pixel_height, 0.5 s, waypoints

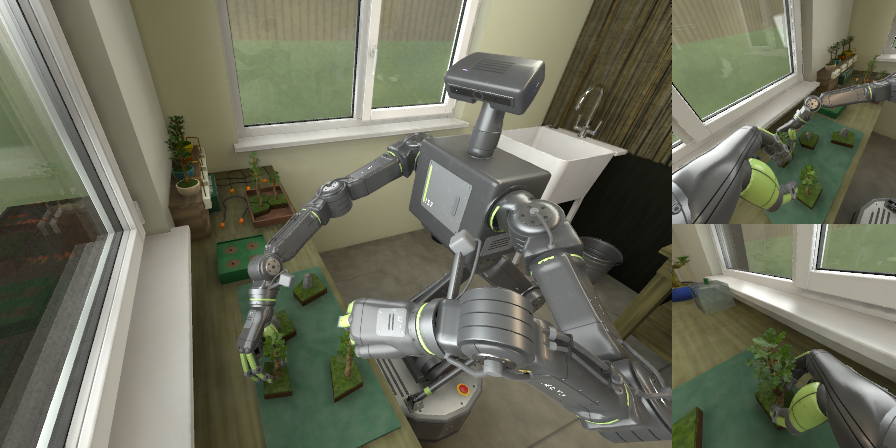R -115 649 363, 47 80 -37, -63 0 -78, 27, tips 15 26 125, 24 68 126, 6 68 125, -10 40 66, -21 39 59. L 73 415 308, 4 88 47, 99 3 -14, 27, tips 15 -26 124, 24 -67 125, 6 -68 125, -10 -40 66, -21 -39 60. Base. Camera 707, 2 58 82, 100 -3 0

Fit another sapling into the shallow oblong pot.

R273367058500500500488t500506500i500492500m500495500r500500500l500500500 L372323292499500501501t501500500i500499500m500500500r500500499l500500500 B500499500
